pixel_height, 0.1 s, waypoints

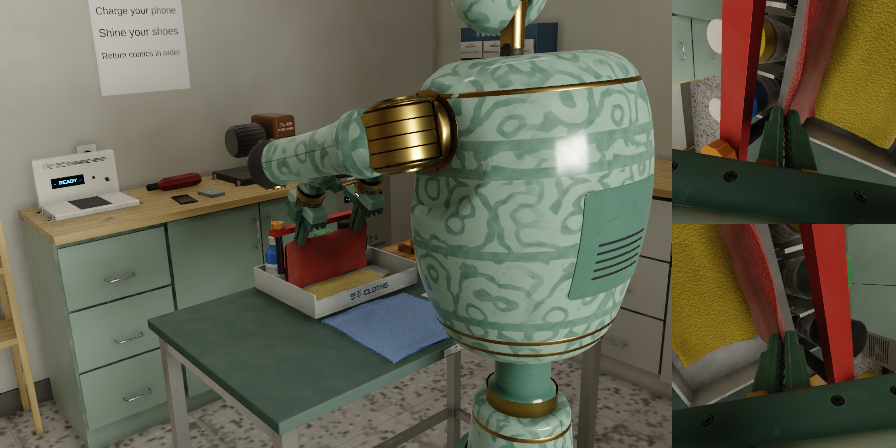R 28 464 1597, -25 91 34, -53 -42 73, 4. L -111 462 1493, -26 90 35, 52 44 -73, 4. Base. Camera 610, -1 27 96, 100 5 0

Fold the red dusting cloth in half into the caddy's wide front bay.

R354227142501500500496 L298241142501500501498 B500500500
